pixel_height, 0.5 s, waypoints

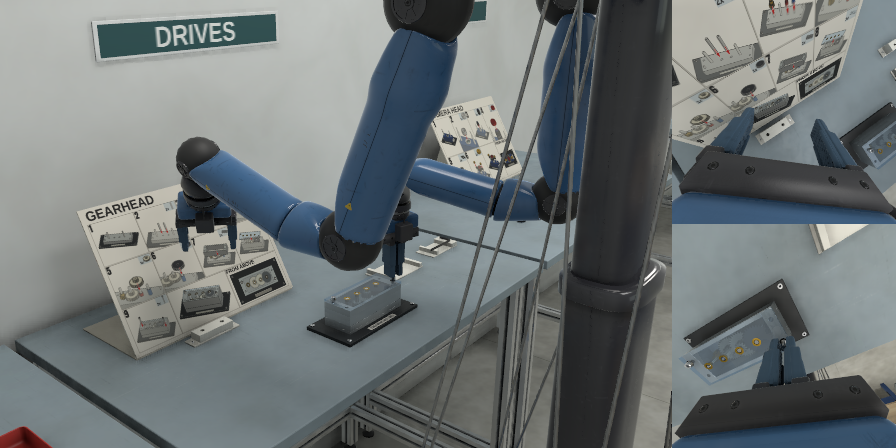R 116 586 1369, 1 100 0, 85 0 52, 9. L -252 483 1276, -6 87 50, 99 0 13, 80. Base. Camera 677, 0 33 94, 100 1 0

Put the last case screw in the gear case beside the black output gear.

R392273081501499502492 L208241194500500500501 B500500500
